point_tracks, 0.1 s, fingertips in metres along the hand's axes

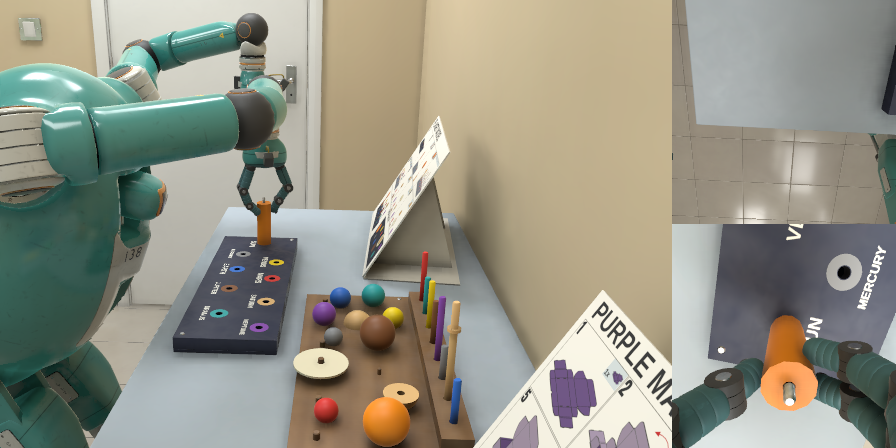R -148 -37 1358, -3 95 32, -97 6 -25, 21, tips 0 -19 145, 12 19 146, -12 21 146. L -193 -210 1516, -3 95 32, -1 32 -95, 126, tips 0 75 145, 12 -74 147, -12 -74 147. Base. Camera 508, 3 -95 -32
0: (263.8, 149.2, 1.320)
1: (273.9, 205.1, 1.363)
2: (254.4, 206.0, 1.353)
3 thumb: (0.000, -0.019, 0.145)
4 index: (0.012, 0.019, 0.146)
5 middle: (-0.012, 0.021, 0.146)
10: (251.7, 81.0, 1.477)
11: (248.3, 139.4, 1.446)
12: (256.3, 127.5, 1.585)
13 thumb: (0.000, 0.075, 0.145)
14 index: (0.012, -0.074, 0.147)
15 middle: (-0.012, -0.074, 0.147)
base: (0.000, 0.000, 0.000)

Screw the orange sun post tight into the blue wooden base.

0: (263.6, 149.0, 1.320)
1: (270.2, 205.9, 1.355)
2: (258.2, 204.8, 1.360)
3 thumb: (0.000, -0.008, 0.141)
4 index: (0.012, 0.010, 0.144)
5 middle: (-0.012, 0.013, 0.144)
10: (251.6, 80.8, 1.477)
11: (248.2, 139.1, 1.446)
12: (256.3, 127.3, 1.585)
